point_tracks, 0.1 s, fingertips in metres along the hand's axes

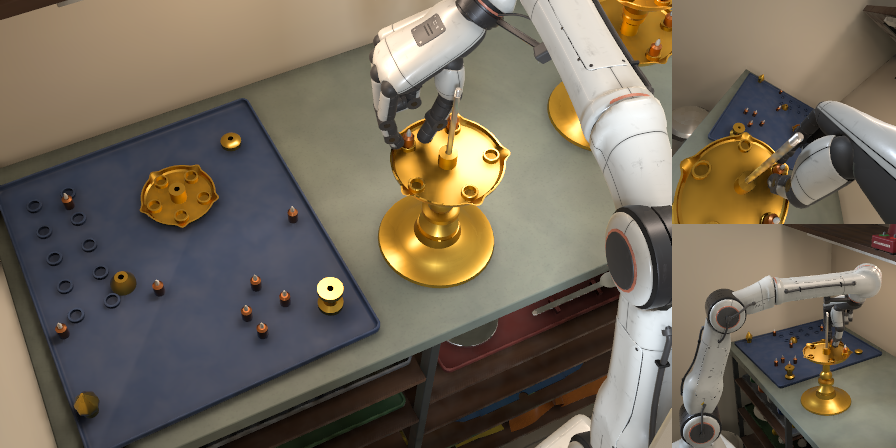R 100 -123 1259, -4 62 79, -96 19 -19, 10, tips 22 43 177, 23 83 178, 9 65 89, -14 61 80, -31 60 72. Base. Camera 1182, -1 -57 -82
0: (417.1, 67.4, 1.165)
1: (418.0, 131.3, 1.262)
2: (397.2, 135.0, 1.256)
3 thumb: (0.022, 0.043, 0.177)
4 index: (0.023, 0.083, 0.178)
5 middle: (0.009, 0.065, 0.089)
6 ring: (-0.014, 0.061, 0.080)
7 little: (-0.031, 0.060, 0.072)
base: (0.000, 0.000, 0.000)

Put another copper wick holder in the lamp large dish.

0: (416.9, 67.6, 1.165)
1: (417.5, 131.5, 1.262)
2: (397.4, 135.1, 1.257)
3 thumb: (0.022, 0.046, 0.177)
4 index: (0.022, 0.086, 0.178)
6 ring: (-0.014, 0.061, 0.079)
7 little: (-0.030, 0.059, 0.073)
